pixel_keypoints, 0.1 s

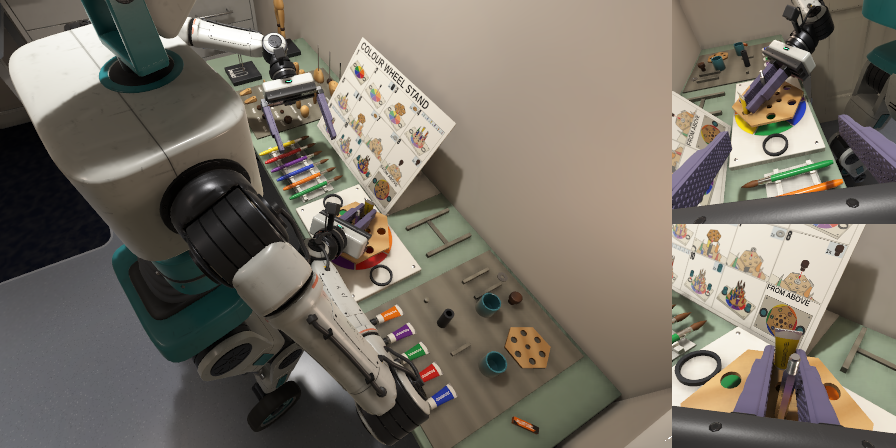R 77 -31 909, 48 -37 79, 84 45 -30, 23. L -73 -212 910, 33 94 -8, -92 31 -24, 128. Base. Camera 787, 2 -58 -82

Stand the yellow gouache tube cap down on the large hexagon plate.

R507508500520473502538488498 L455311500 B500500500
